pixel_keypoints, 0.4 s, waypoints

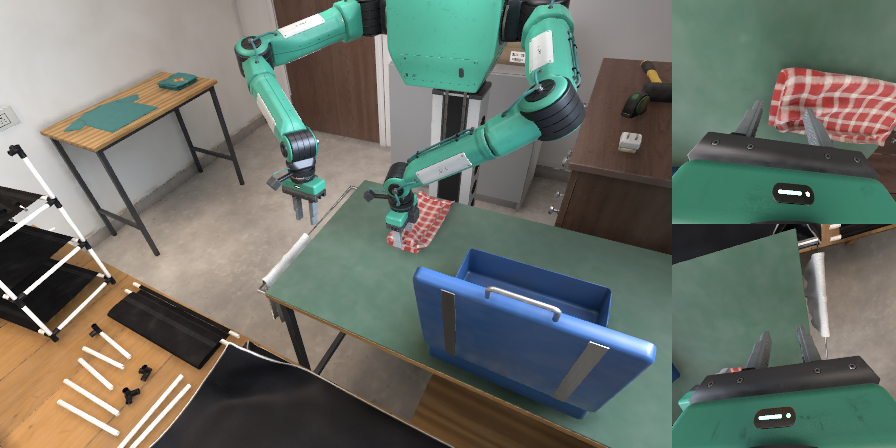R -80 -18 1109, 5 83 56, -83 -28 49, 39. L 197 33 1184, 16 70 69, 50 -66 55, 60. Base. Camera 1610, -11 -75 -65

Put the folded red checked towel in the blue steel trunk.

R466430500 L565482515 B500500500
